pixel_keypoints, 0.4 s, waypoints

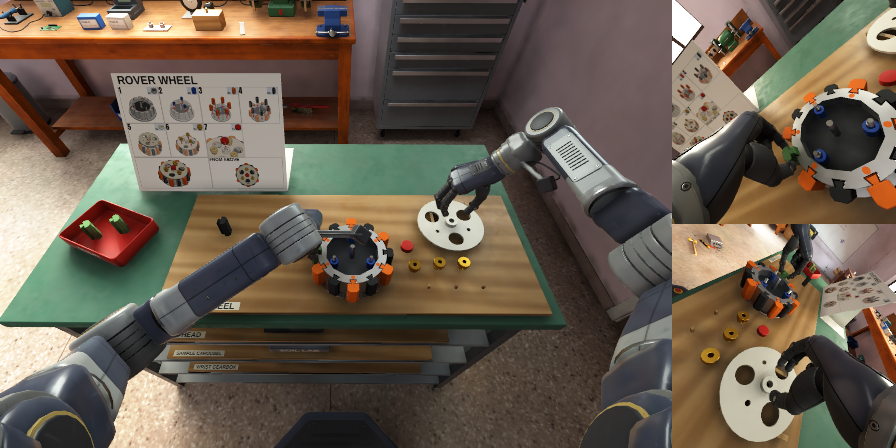R 285 -34 728, -1 61 79, -100 -1 -1, 38, tips 15 20 125, 24 73 125, 6 73 125, -10 40 66, -21 39 59. L -48 51 660, -1 61 79, 0 79 -61, 8, tips 15 -29 124, 15 -62 125, 7 -44 64, -10 -41 57, -22 -41 51. Base. Head 0 52. Camera 637, 0 -61 -79

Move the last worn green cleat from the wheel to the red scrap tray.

R637420500631477500607477500t500500500i500500500m500500500r500501499l500500499 L472455435475522448476510441t502479493i503519493m500499499r500498499l500499499 B500500500 E500500
